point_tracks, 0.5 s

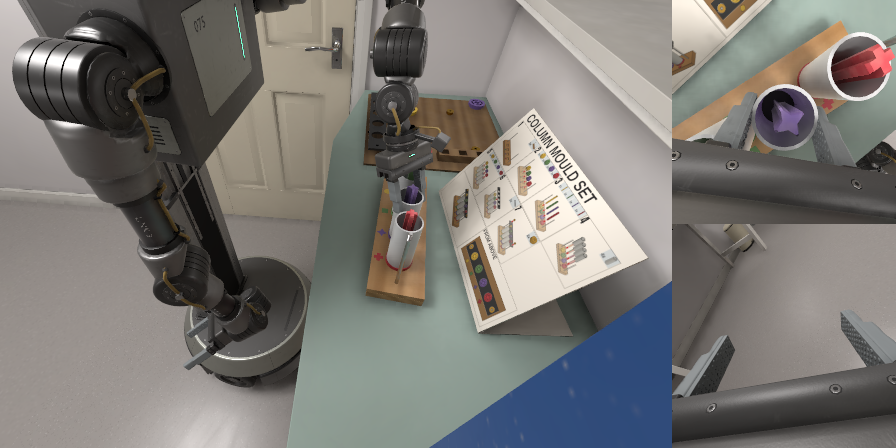R -397 340 894, -82 58 -5, -33 -39 86, 110. L 157 -48 698, 21 87 45, -83 40 -39, 54. Base. Camera 1487, 2 -67 -74
0: (226.6, 321.0, 0.900)
1: (188.7, 365.0, 0.837)
2: (191.5, 330.9, 0.950)
10: (401.7, 146.1, 0.644)
11: (395.2, 207.4, 0.684)
12: (421.0, 194.3, 0.712)
base: (0.000, 0.000, 0.000)

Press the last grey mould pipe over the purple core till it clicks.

0: (227.2, 321.4, 0.899)
1: (189.3, 365.3, 0.837)
2: (191.9, 331.2, 0.949)
10: (403.0, 146.9, 0.644)
11: (397.7, 207.2, 0.686)
12: (420.4, 195.8, 0.712)
